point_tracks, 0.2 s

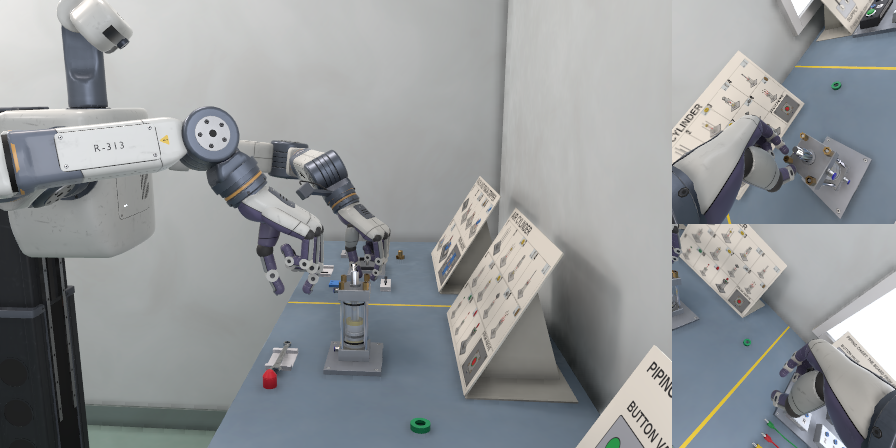R -57 81 817, 1 98 21, 100 -2 8, 12, tips 15 28 124, 16 66 126, 7 44 74, -10 40 66, -22 39 60. L 60 97 1211, 1 98 19, -84 -10 53, 8, tips 15 -30 124, 16 -63 125, 7 -43 70, -10 -41 64, -22 -40 57. Base. Camera 517, -1 -98 -20
0: (290.5, 194.8, 0.793)
1: (280.4, 283.8, 0.816)
2: (304.3, 283.0, 0.819)
3: (0.015, 0.028, 0.124)
4: (0.016, 0.066, 0.126)
5: (0.007, 0.044, 0.074)
6: (-0.010, 0.040, 0.066)
7: (-0.022, 0.039, 0.060)
10: (365.6, 212.6, 1.188)
11: (359.3, 271.1, 1.218)
12: (371.6, 273.1, 1.204)
13: (0.015, -0.030, 0.124)
14: (0.016, -0.063, 0.125)
15: (0.007, -0.043, 0.070)
16: (-0.010, -0.041, 0.064)
17: (-0.022, -0.040, 0.057)
base: (0.000, 0.000, 0.000)

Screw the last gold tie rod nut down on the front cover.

0: (290.6, 194.7, 0.793)
1: (280.5, 283.7, 0.816)
2: (304.4, 282.9, 0.819)
4: (0.015, 0.066, 0.126)
5: (0.006, 0.043, 0.073)
7: (-0.021, 0.039, 0.060)
10: (365.8, 212.6, 1.187)
11: (358.8, 272.1, 1.212)
12: (373.0, 272.3, 1.209)
15: (0.006, -0.043, 0.072)
16: (-0.010, -0.041, 0.066)
17: (-0.022, -0.040, 0.058)
